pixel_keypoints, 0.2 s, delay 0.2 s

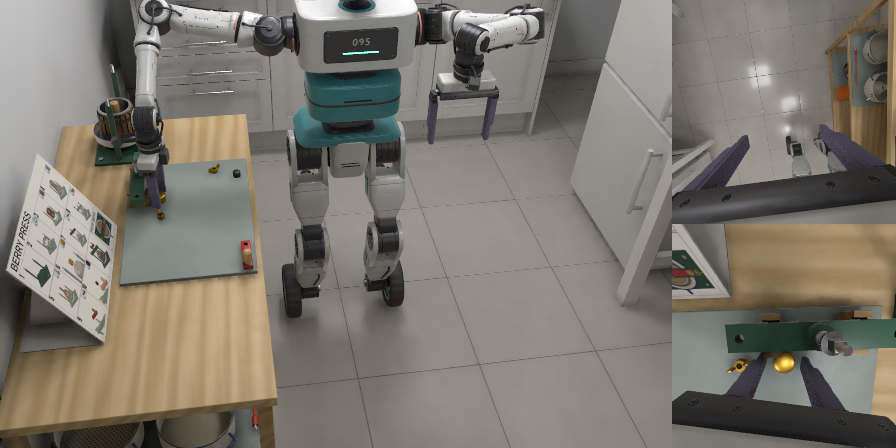R -506 -81 2095, -2 75 66, 3 -66 75, 61. L 301 -218 1805, -1 75 66, -99 9 -13, 128. Base. Camera 1354, 1 -75 -66

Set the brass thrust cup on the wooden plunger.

R317406500322463507325450493 B500500500
